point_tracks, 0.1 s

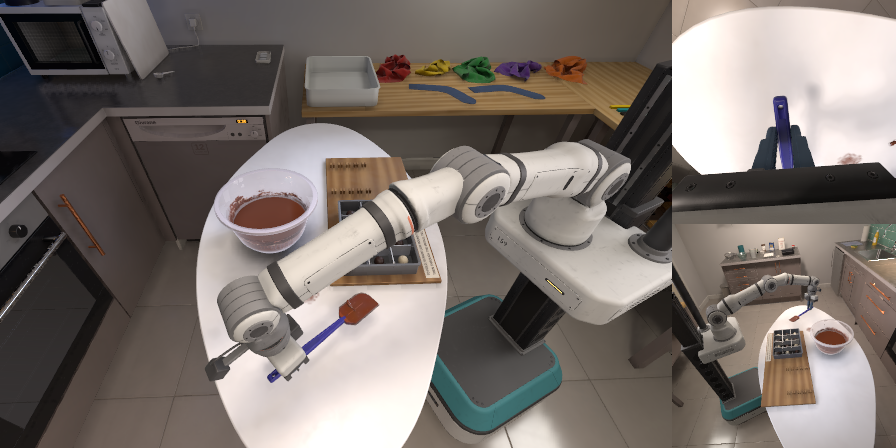R -86 253 625, 14 62 77, -68 -51 53, 16. Base. Camera 688, 1 -73 -69
0: (270.0, 335.7, 0.533)
1: (294.4, 366.6, 0.616)
2: (282.7, 352.5, 0.635)
base: (0.000, 0.000, 0.000)

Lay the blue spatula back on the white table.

0: (276.3, 339.1, 0.555)
1: (298.1, 365.6, 0.641)
2: (292.6, 357.2, 0.652)
base: (0.000, 0.000, -0.001)
